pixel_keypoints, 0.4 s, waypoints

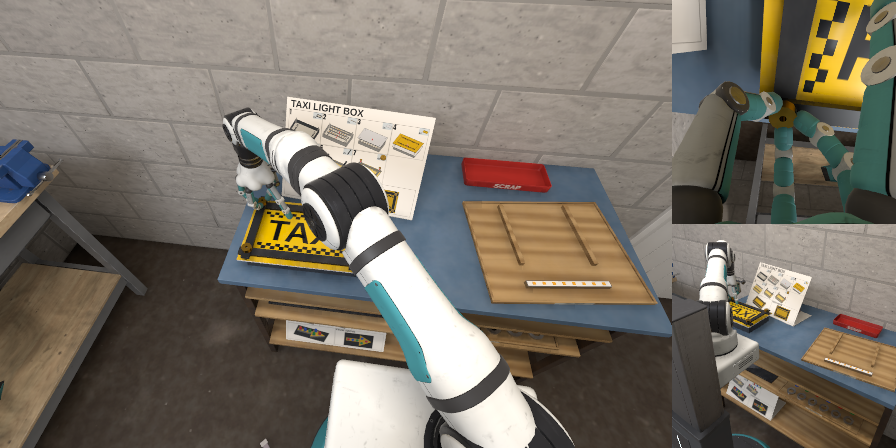R -212 -69 938, -1 60 80, -80 48 -36, 18, tips 0 -16 145, 95 -31 143, 10 13 146, -11 15 146, -90 -29 145. Base. Head 8 53. Camera 796, 0 -60 -80

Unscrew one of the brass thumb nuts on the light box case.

R418416500427453507424471493t500537468i500500500m476474472r523470471l499501500 B500500500 E500500
